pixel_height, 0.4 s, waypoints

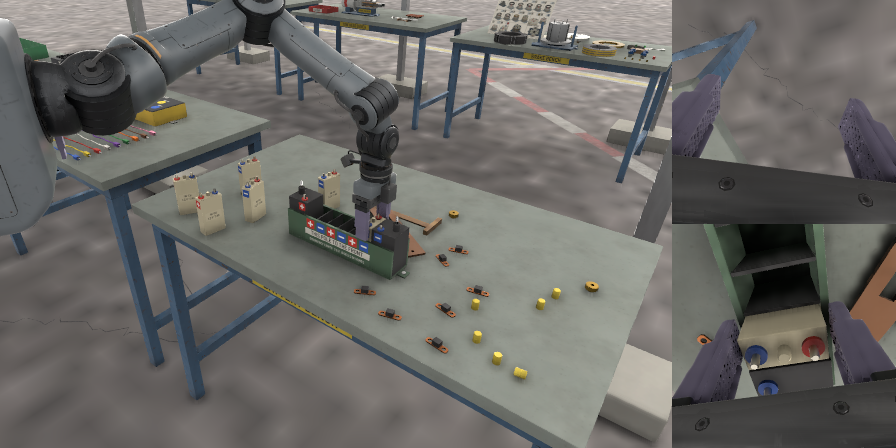R 84 567 923, -1 100 0, 63 0 78, 68. L -768 512 1176, 0 100 0, -91 0 -40, 94. Base. Camera 660, 0 52 85, 100 -1 0

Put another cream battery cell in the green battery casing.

R372199158500507500508 L040155148 B500500500
